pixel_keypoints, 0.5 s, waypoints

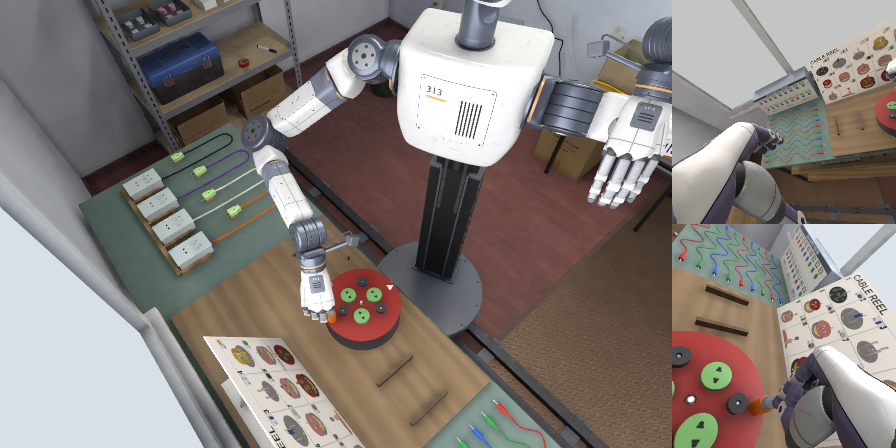R -21 220 1119, 7 60 80, 15 78 -60, 0, tips 21 44 80, 18 41 122, 6 44 74, -10 40 66, -22 39 59. L 464 -88 776, 7 58 81, 46 -74 49, 96, tips 15 12 123, 21 -106 124, 4 -106 125, -13 -107 122, -28 -104 102. Base. Camera 1177, -7 -58 -81

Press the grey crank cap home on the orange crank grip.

R486590496490618497491629497t500500500i497515505m500500500r500500500l500500500 L795345498767391498757459499 B500500500
